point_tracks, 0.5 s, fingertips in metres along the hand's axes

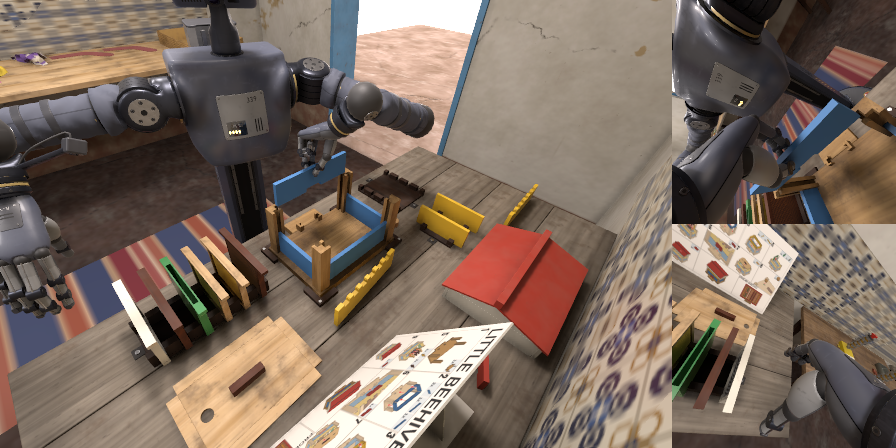R -438 84 494, -4 74 67, 49 60 -63, 96, tips 15 -12 123, 21 106 124, 4 106 125, -13 107 122, -28 104 102. L -59 -138 770, -28 84 45, 68 51 -52, 6, tips 16 -35 124, 23 -56 125, 7 -56 125, -10 -43 56, -22 -41 51. Base. Camera 635, 4 -74 -67
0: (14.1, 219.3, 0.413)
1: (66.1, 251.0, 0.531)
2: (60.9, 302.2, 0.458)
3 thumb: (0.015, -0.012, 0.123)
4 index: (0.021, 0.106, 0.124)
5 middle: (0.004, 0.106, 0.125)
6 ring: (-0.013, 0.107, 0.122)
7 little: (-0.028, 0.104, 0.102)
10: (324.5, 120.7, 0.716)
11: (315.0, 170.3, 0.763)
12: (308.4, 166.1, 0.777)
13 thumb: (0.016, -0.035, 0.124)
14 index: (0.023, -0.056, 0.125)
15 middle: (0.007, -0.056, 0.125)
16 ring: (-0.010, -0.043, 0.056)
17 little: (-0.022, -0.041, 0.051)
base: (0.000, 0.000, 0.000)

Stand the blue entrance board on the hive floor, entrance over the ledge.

10: (324.7, 128.4, 0.729)
11: (314.7, 176.2, 0.778)
12: (309.6, 172.9, 0.788)
13 thumb: (0.016, -0.045, 0.120)
14 index: (0.022, -0.052, 0.123)
15 middle: (0.006, -0.051, 0.123)
17 little: (-0.021, -0.040, 0.052)
